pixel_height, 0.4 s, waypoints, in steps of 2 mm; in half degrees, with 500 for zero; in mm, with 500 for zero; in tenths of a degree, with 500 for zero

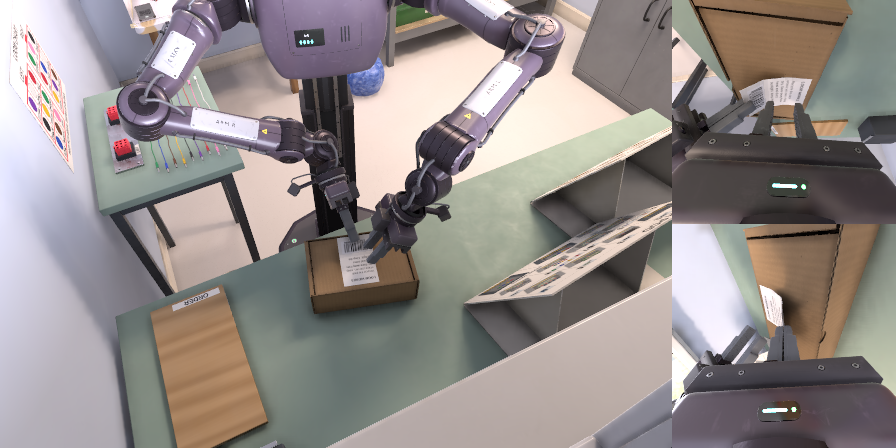R -9 801 614, 32 63 -71, -9 77 64, 0. L 28 778 556, -49 87 -7, 13 0 -99, 28. Base. Camera 1764, -5 78 63, 100 6 0

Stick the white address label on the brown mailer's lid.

R352237476500500500501 L358263473500500500500 B500500500
